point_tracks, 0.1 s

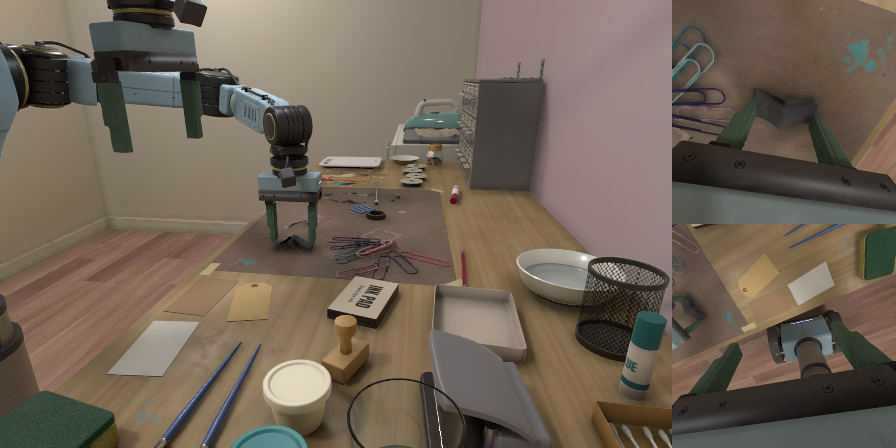R -215 -110 515, 2 94 33, -37 31 -88, 110. L -83 21 812, 1 94 33, -99 -4 16, 65. Camera 312, -2 -94 -33
0: (144.4, 26.8, 0.476)
1: (195.4, 127.8, 0.572)
2: (117.1, 141.1, 0.459)
10: (289.0, 173.0, 0.773)
11: (270.9, 232.8, 0.819)
12: (313.5, 234.8, 0.805)

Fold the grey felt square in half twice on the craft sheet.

0: (144.4, 26.8, 0.476)
1: (195.4, 127.8, 0.572)
2: (117.1, 141.2, 0.458)
10: (288.1, 173.9, 0.769)
11: (269.9, 233.9, 0.815)
12: (312.7, 236.0, 0.801)
